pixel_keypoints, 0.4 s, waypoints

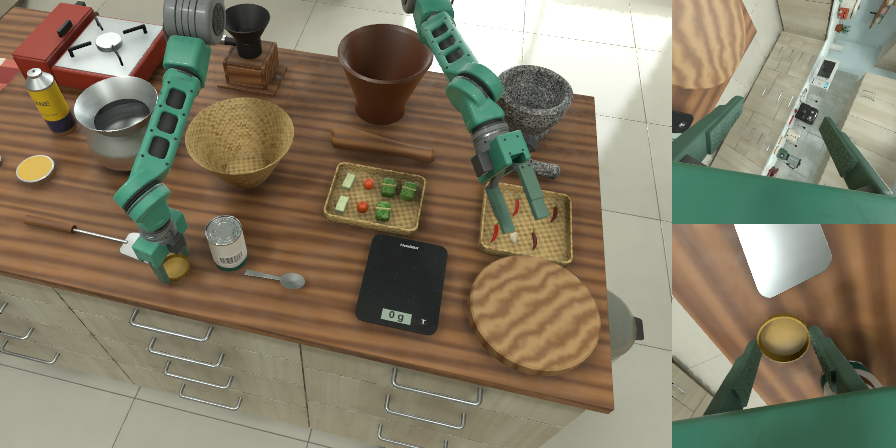R -350 91 1171, -1 58 81, 40 -74 54, 63. L 318 -8 923, 30 94 -16, 15 -21 -97, 104. Base. Camera 1019, 1 -59 -81

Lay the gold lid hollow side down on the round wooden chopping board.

R325463455319553422338522441 L650421517678481480673530469
